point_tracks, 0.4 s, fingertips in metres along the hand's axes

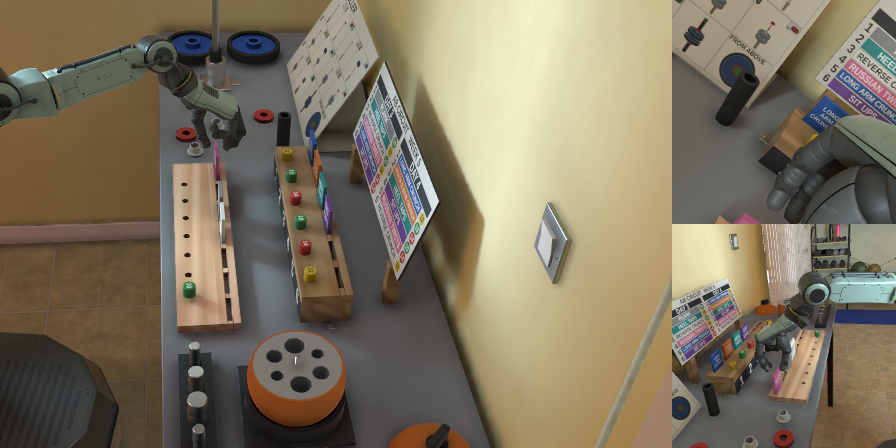R -268 -187 1996, -8 77 63, 98 -3 17, 25, tips 19 34 149, 31 78 150, 8 78 150, -14 49 80. Base. Camera 1254, 8 -77 -63
0: (215.7, 93.8, 1.920)
1: (205.7, 140.0, 1.992)
2: (225.7, 139.6, 1.999)
3 thumb: (0.019, 0.034, 0.149)
4 index: (0.031, 0.078, 0.150)
5 middle: (0.008, 0.078, 0.150)
6 ring: (-0.014, 0.049, 0.080)
base: (0.000, 0.000, 0.000)

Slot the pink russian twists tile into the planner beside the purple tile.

0: (215.7, 104.9, 1.938)
1: (209.1, 150.3, 2.011)
2: (222.2, 150.0, 2.016)
3 thumb: (0.019, 0.043, 0.149)
4 index: (0.031, 0.070, 0.150)
5 middle: (0.008, 0.070, 0.150)
